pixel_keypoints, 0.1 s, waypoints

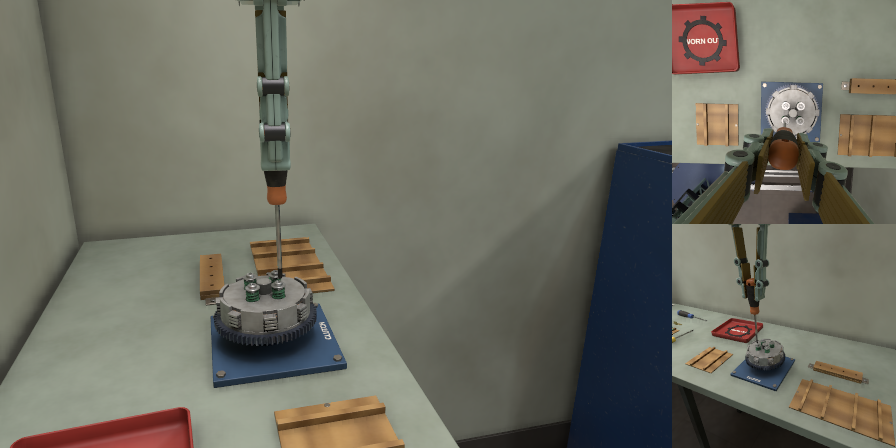R -73 -93 636, 0 95 32, -13 -32 94, 31. Base. Camera 395, 0 -95 -32

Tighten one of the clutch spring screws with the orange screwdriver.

R434225500438389508437379494 B500500500
